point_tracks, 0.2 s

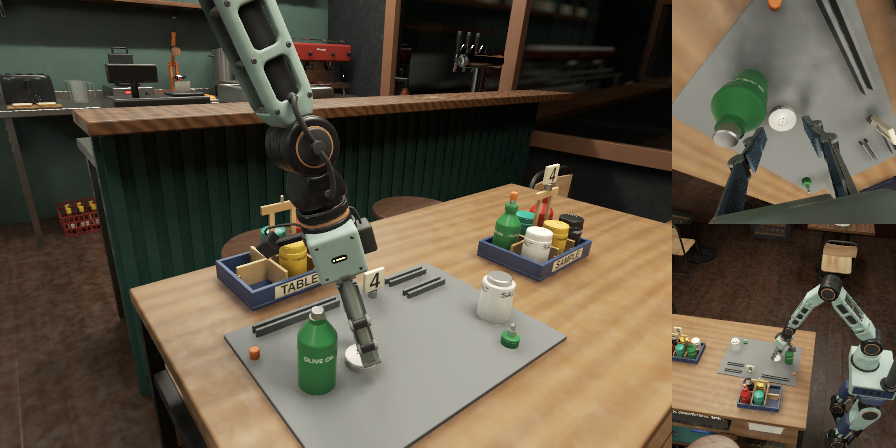R 37 155 580, 27 87 41, -17 -38 91, 64. Base. Camera 416, 2 -93 -37
0: (338.6, 262.1, 0.530)
1: (368.5, 353.0, 0.541)
2: (355.1, 315.8, 0.618)
base: (0.000, 0.000, 0.000)

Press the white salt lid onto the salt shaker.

0: (338.3, 271.7, 0.536)
1: (367.9, 361.6, 0.546)
2: (354.7, 323.6, 0.623)
